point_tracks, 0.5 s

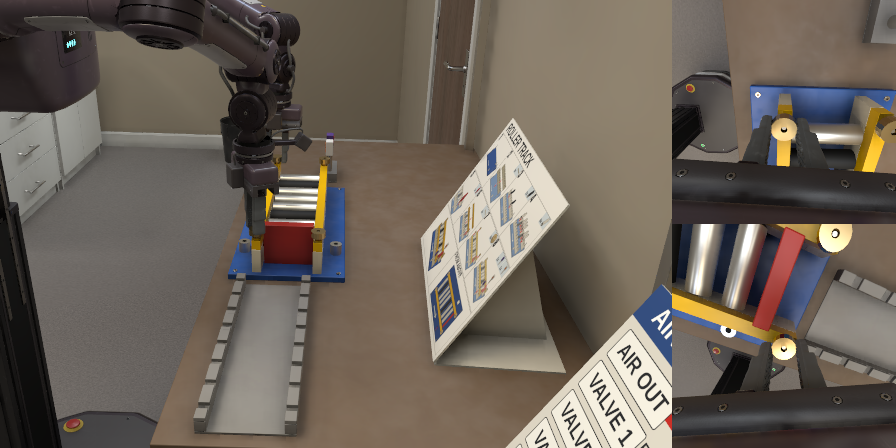R -142 0 1151, -3 91 41, 44 39 -81, 24. L -137 -156 1514, -3 91 41, 100 6 -5, 24. Base. Camera 573, 3 -91 -42
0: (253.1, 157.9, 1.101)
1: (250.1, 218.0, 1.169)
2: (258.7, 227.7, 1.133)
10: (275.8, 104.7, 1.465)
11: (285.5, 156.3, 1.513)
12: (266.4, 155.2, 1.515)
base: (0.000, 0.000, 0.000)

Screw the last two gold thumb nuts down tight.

0: (253.5, 157.7, 1.101)
1: (262.0, 219.2, 1.164)
2: (247.8, 225.9, 1.137)
10: (276.2, 104.5, 1.466)
11: (277.9, 156.9, 1.508)
12: (275.1, 154.2, 1.525)
